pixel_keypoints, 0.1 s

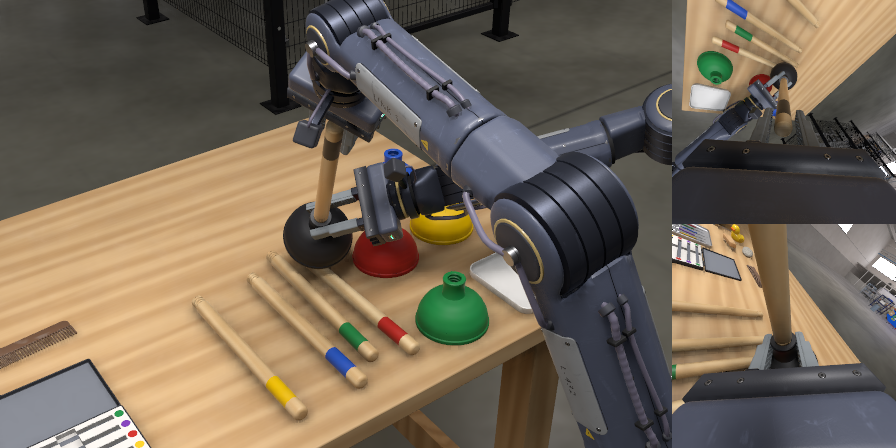R -28 -6 1343, -95 25 21, -16 -92 37, 31. L -4 -109 1096, -8 38 92, -86 -50 14, 32. Camera 869, -3 -83 -56

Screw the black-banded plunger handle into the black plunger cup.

R556463500483511501479474499 L504290500488366496504367504
